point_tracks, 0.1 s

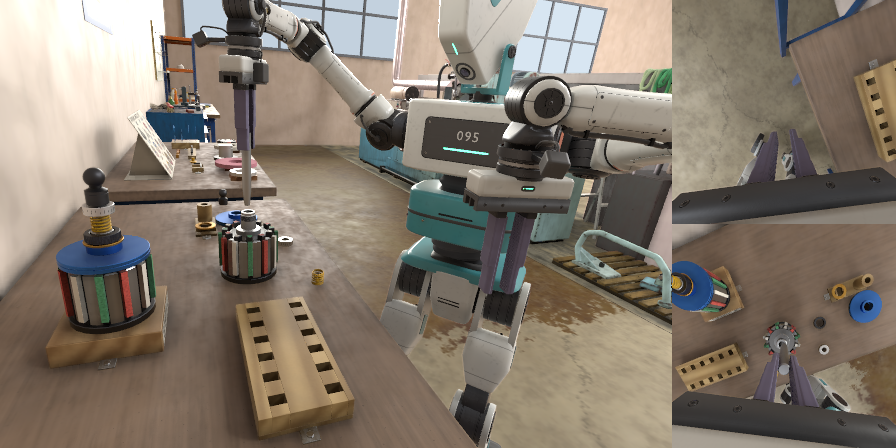R -189 -169 813, -6 94 34, 18 -32 93, 18. L 240 88 578, -6 94 33, -100 -3 -9, 22. Base. Camera 419, 6 -94 -33
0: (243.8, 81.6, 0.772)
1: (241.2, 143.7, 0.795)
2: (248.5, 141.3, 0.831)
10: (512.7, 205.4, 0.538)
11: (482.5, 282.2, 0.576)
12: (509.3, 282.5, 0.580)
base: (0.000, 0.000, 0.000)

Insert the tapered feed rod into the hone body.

0: (244.4, 83.4, 0.771)
1: (243.6, 144.9, 0.802)
2: (247.4, 143.7, 0.821)
10: (512.9, 204.9, 0.538)
11: (482.6, 281.7, 0.576)
12: (509.4, 282.1, 0.580)
